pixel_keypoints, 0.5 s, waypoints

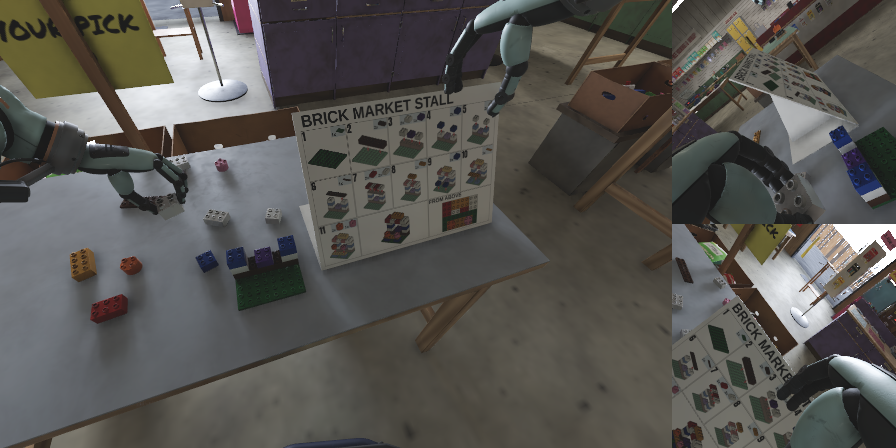R 166 -157 330, -1 65 76, -49 -67 56, 52, tips 13 7 104, 18 71 105, 3 71 105. L -267 -34 430, 15 66 74, -82 50 -28, 26, tips 12 -20 104, 18 -58 105, 4 -59 105. Base. Camera 1271, 2 -64 -77

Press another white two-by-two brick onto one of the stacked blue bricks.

R689119500657324504615290496t500501500i500500500m500500500 L352438633381525606398516582t503473490i499518494m500509497 B499501500
